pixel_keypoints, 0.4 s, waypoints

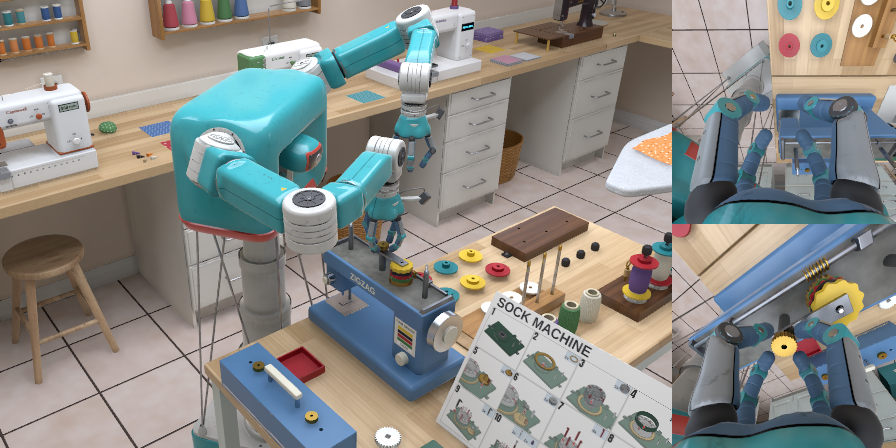R 104 42 1526, 1 87 49, -63 39 -67, 32, tips 0 -23 123, 23 0 123, 0 23 123, -23 0 123. L 184 -150 1699, 1 87 49, 99 6 -12, 41, tips 0 27 123, 28 0 124, 0 -27 123, -28 0 123. Base. Camera 1058, 0 -87 -49

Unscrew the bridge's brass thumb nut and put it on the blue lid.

R547455500559527488533527511t500500500i499500500m500500500r500500500 L576338500587408500559406500t500501500i500500500m500500500r500500500 B500500500
